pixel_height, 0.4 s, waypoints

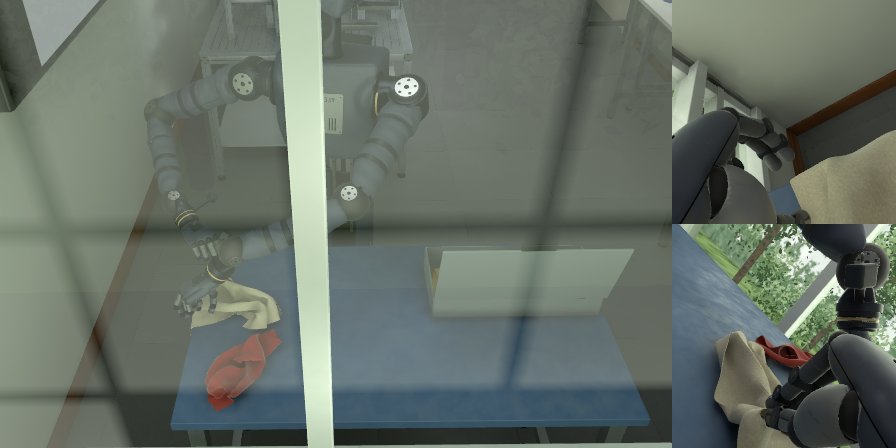R -342 1199 1406, 31 85 -41, 52 -52 -68, 0, tips 16 40 125, 21 51 126, 5 40 122, -10 43 56, -22 42 51. L -374 1229 1261, -2 100 0, 99 2 15, 44, tips 15 -18 124, 23 -76 125, 6 -76 125, -10 -40 66, -22 -39 59. Base. Camera 1272, -1 60 80, 100 2 0

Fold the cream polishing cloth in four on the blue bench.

R217264074t503531485i498483493m499494496r500499500l501499501 L199314024500499501501t500500500i500500500m500500500r500500500l501500500 B500500499
